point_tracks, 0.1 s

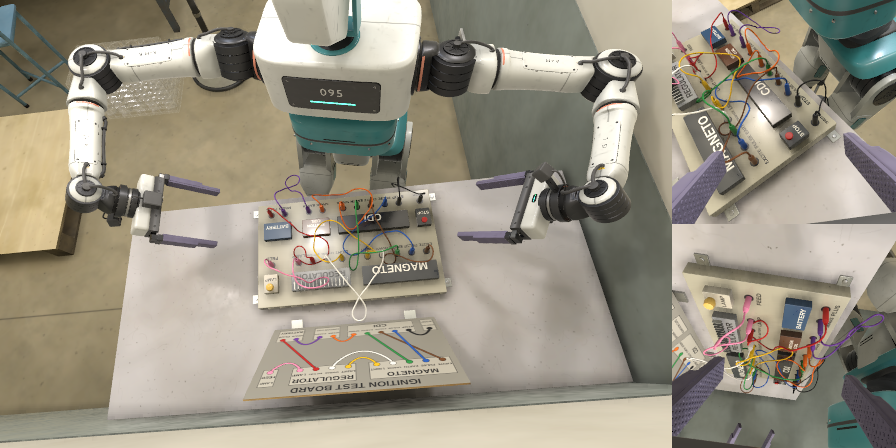R -297 -16 896, 81 16 57, -7 -93 37, 125. L 314 -32 847, -53 3 84, 42 -86 30, 125. Base. Camera 1017, -9 -36 -93
0: (157.6, 206.8, 0.828)
1: (209.8, 244.9, 0.869)
2: (212.9, 189.2, 0.923)
10: (524.1, 205.2, 0.746)
11: (482.8, 182.6, 0.869)
12: (463.2, 236.9, 0.826)
base: (0.000, 0.000, 0.000)

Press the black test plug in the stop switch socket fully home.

done
